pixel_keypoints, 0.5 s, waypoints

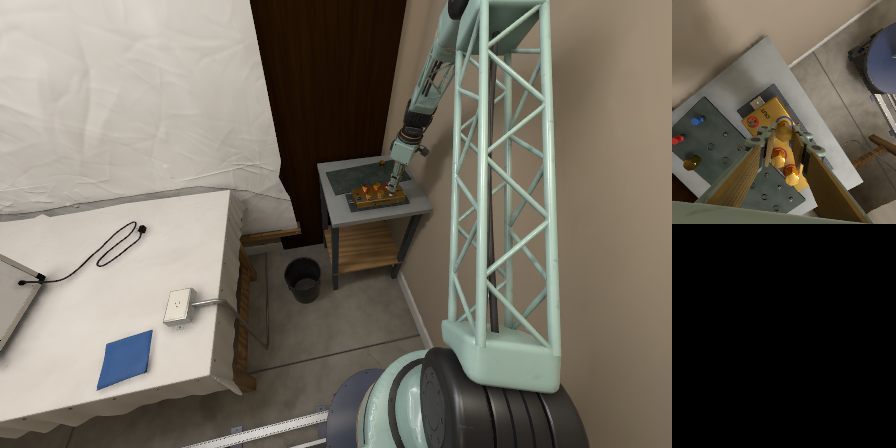R 268 -183 1125, -6 61 79, -52 65 -55, 28. Camera 859, 0 -64 -77

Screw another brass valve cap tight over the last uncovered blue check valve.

R563411507558439503555445510
